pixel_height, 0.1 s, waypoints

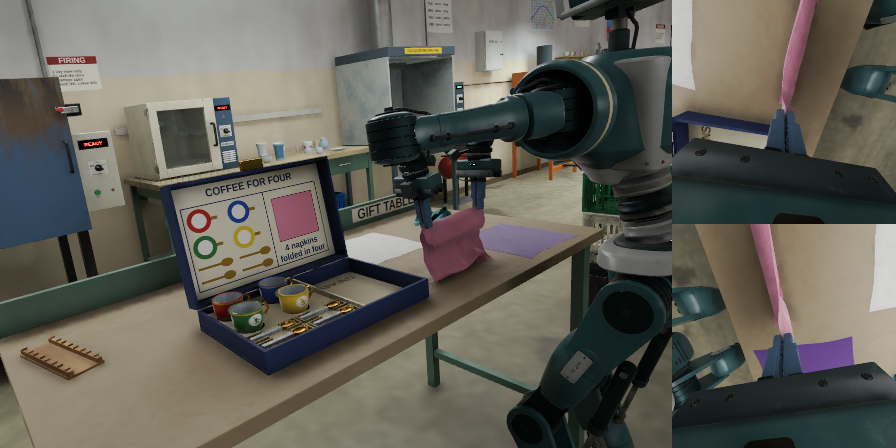R 354 301 1284, -8 99 -14, -64 6 76, 2. L 189 301 1144, 15 99 5, 65 -7 -76, 2. Base. Camera 449, -2 24 97, 100 10 0

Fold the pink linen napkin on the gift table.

R468210126497500498498 L416229127497500498499 B500500500
